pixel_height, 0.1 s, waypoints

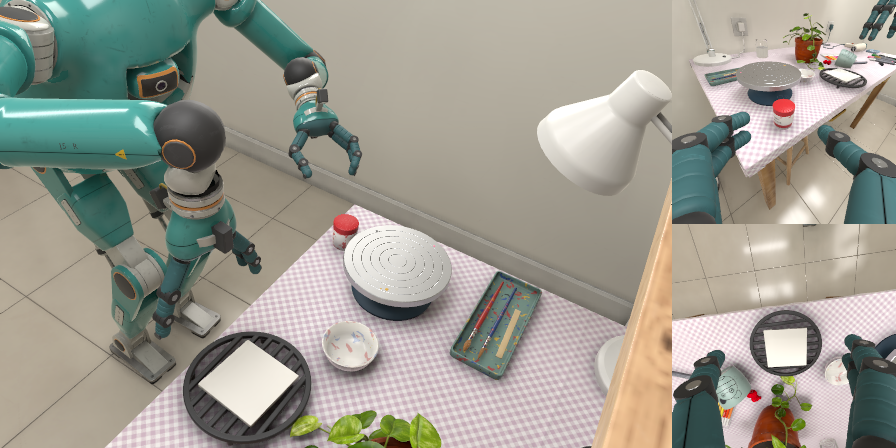R -124 551 490, 1 100 1, 60 -1 80, 126, tips 0 -76 145, 12 74 147, -12 74 147. L 34 620 879, 29 35 -89, -95 0 -31, 74, tips 0 46 145, 12 -45 147, -12 -45 146. Camera 717, 5 65 76, 100 -7 0

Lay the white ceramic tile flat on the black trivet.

done
